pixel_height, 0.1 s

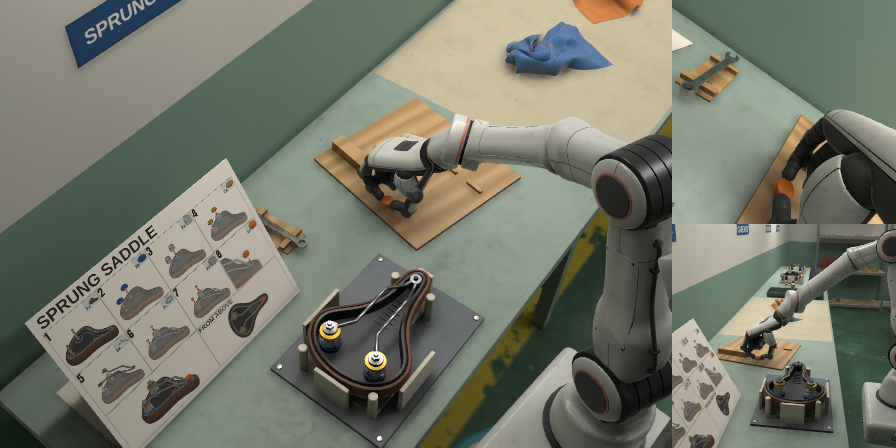R 97 1237 1066, -3 100 2, -73 -4 68, 8, tips 24 45 154, 25 86 156, 10 62 91, -14 58 81, -31 59 73. Base. Camera 1256, 0 77 63, 100 1 0

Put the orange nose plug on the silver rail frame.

R388194053500498500492t500506498i501494498m499501499r499502499l500501499 B500500500
